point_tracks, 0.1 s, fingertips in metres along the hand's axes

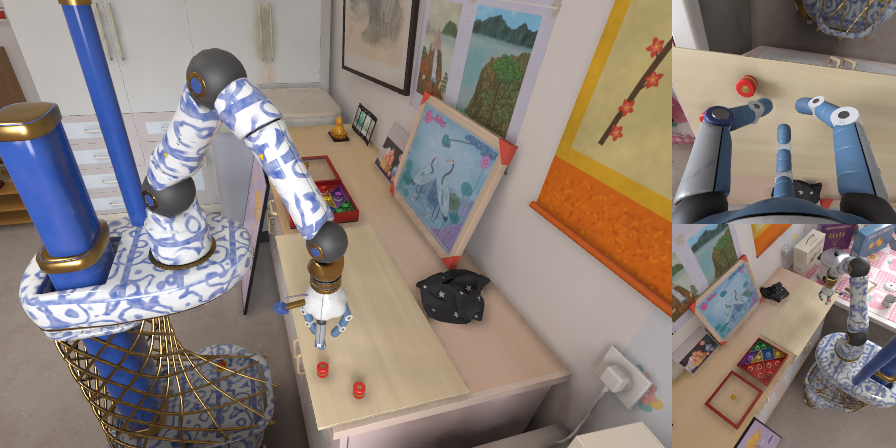R -26 237 816, -4 82 58, 14 -57 81, 31, tips 0 -24 147, 21 12 147, -21 12 147. Base. Camera 723, 4 -82 -56
0: (324.3, 293.7, 0.747)
1: (321.0, 343.3, 0.796)
2: (325.0, 324.1, 0.837)
3 thumb: (0.000, -0.024, 0.147)
4 index: (0.021, 0.012, 0.147)
5 middle: (-0.021, 0.012, 0.147)
base: (0.000, 0.000, 0.000)

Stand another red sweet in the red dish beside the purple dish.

0: (324.2, 312.5, 0.715)
1: (320.8, 363.5, 0.763)
2: (325.7, 342.6, 0.805)
3 thumb: (0.000, -0.023, 0.147)
4 index: (0.020, 0.011, 0.147)
5 middle: (-0.020, 0.011, 0.147)
